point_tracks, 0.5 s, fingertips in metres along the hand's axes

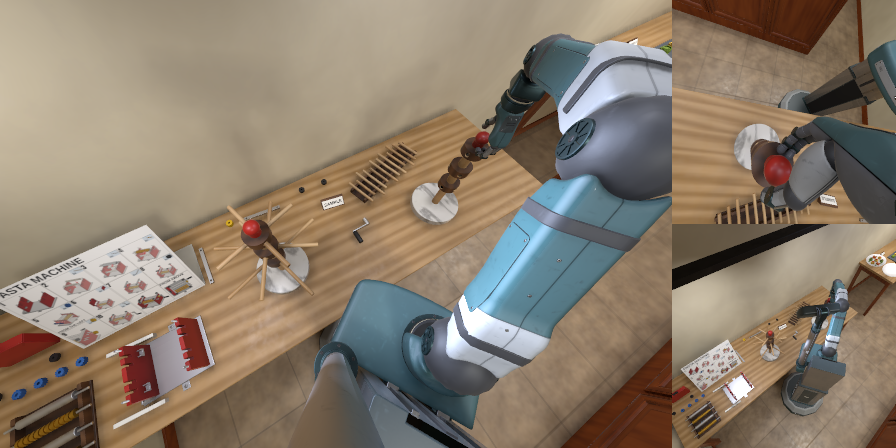R 431 -251 673, 5 -20 98, -6 98 21, 51, tips 15 14 124, 24 79 125, 7 79 125. Base. Camera 1737, 0 -43 -90
0: (511.9, 129.0, 0.556)
1: (485.3, 124.1, 0.666)
2: (480.6, 149.6, 0.681)
3 thumb: (0.015, 0.014, 0.124)
4 index: (0.024, 0.079, 0.125)
5 middle: (0.007, 0.079, 0.125)
base: (0.000, 0.000, 0.000)

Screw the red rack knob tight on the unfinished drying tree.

0: (534.0, 121.9, 0.563)
1: (480.0, 125.3, 0.661)
2: (488.8, 146.8, 0.682)
